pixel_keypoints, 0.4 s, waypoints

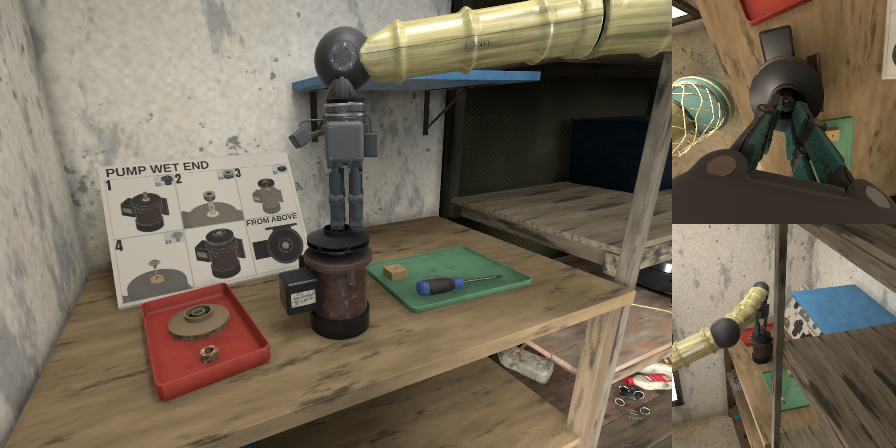R 18 -15 592, 3 95 30, 9 -30 95, 17. Camera 365, -3 -95 -30

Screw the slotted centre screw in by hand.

R506373520515486527500480510
